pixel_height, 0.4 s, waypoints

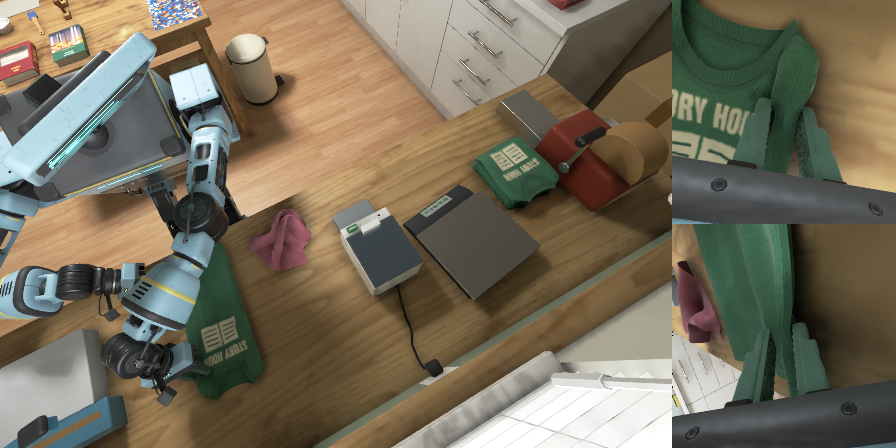R -514 844 224, 75 64 17, -58 76 -31, 16. L -394 842 -7, 28 95 -16, -87 18 -46, 22. Base. Camera 874, -6 91 41, 100 7 0

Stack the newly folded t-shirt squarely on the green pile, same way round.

R159285037493499513500 L186378038490500518500 B500500500
